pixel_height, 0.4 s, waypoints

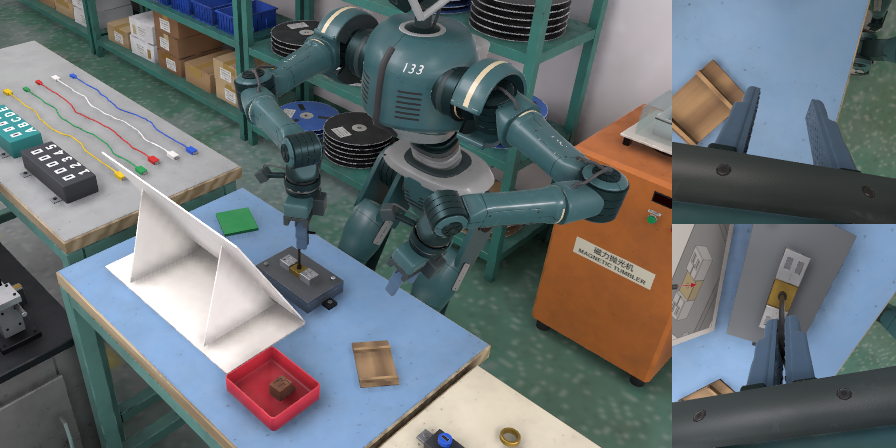R -45 844 1135, 0 100 0, 20 -1 98, 5. L 142 838 1007, -25 93 27, 72 -1 70, 42. Base. Camera 956, 1 58 82, 100 -2 0

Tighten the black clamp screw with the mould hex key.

R300242112501601501495 L400281118 B500500500
